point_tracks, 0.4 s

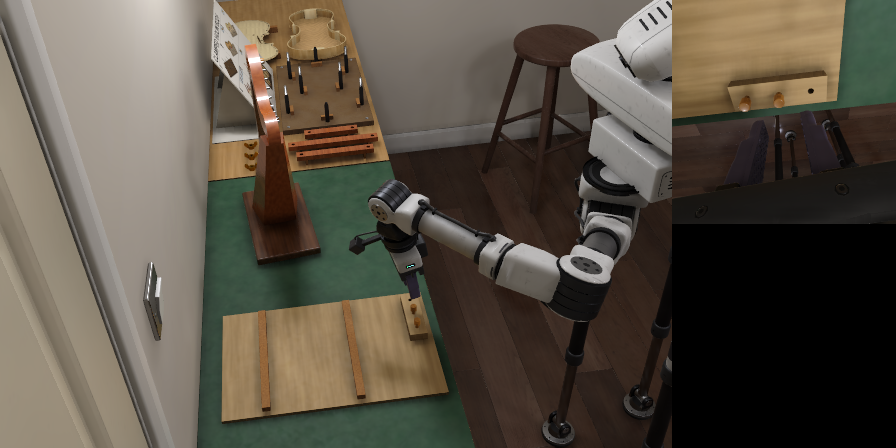R 152 125 1554, 23 74 63, -22 -59 78, 32. Camera 1166, -7 -78 -62
0: (399.6, 241.5, 1.478)
1: (414.3, 293.3, 1.533)
2: (406.6, 276.4, 1.574)

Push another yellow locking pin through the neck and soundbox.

0: (400.6, 248.2, 1.484)
1: (415.2, 299.6, 1.539)
2: (407.4, 282.7, 1.580)
